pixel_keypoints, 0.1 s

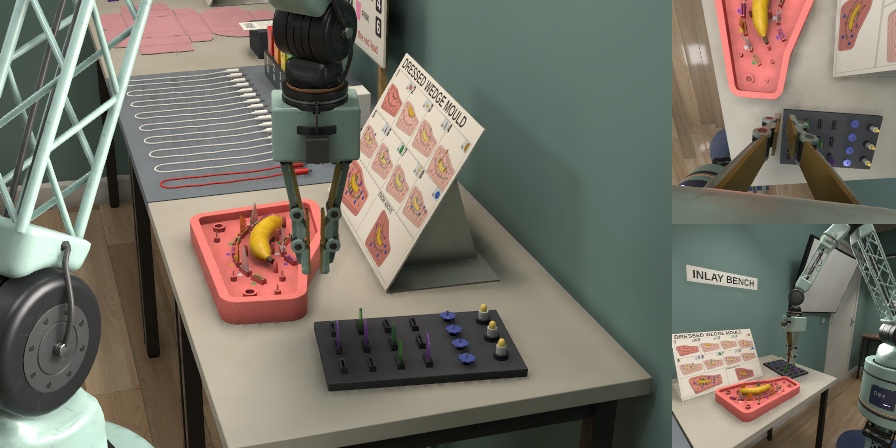R -30 45 1617, -1 90 44, 100 -2 6, 14. Base. Camera 1653, 0 -91 -42

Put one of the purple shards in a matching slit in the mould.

R492457475481575474505573475 B500500500
